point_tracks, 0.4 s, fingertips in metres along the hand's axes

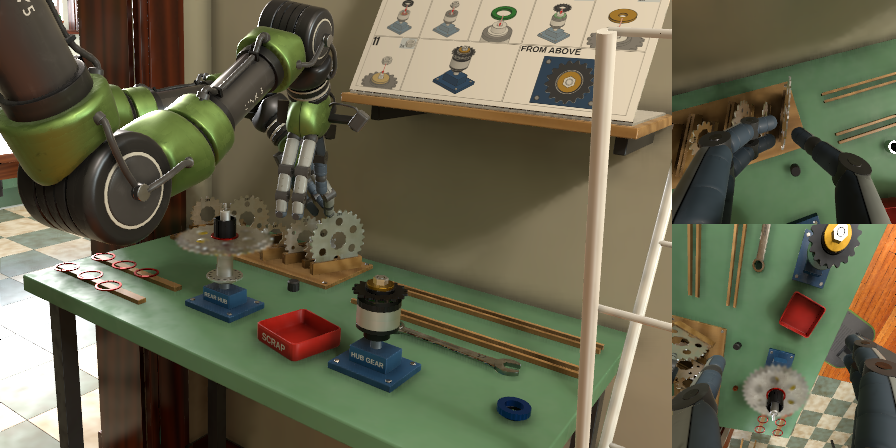R -42 -41 963, -5 96 28, -27 26 -93, 126, tips 0 -75 146, 12 74 147, -12 74 147. L -24 -30 1199, 35 80 49, 53 27 -80, 16, tips 0 17 145, 12 -16 146, -12 -16 146. Base. Camera 435, 5 -96 -28
0: (309.1, 110.1, 0.930)
1: (320.4, 184.1, 1.031)
2: (288.8, 206.5, 0.896)
3 thumb: (0.000, -0.075, 0.146)
4 index: (0.012, 0.074, 0.147)
5 middle: (-0.012, 0.074, 0.147)
10: (296.1, 148.6, 1.139)
11: (326.9, 208.4, 1.184)
12: (316.5, 203.5, 1.213)
13 thumb: (0.000, 0.017, 0.145)
14 index: (0.012, -0.016, 0.146)
15 middle: (-0.012, -0.016, 0.146)
base: (0.000, 0.000, 0.000)

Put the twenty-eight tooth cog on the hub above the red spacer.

0: (309.3, 110.2, 0.930)
1: (320.5, 184.2, 1.031)
2: (289.0, 206.5, 0.896)
10: (300.3, 157.8, 1.149)
11: (329.7, 216.4, 1.196)
12: (321.3, 212.3, 1.219)
13 thumb: (0.000, 0.014, 0.145)
14 index: (0.012, -0.013, 0.146)
15 middle: (-0.012, -0.012, 0.146)
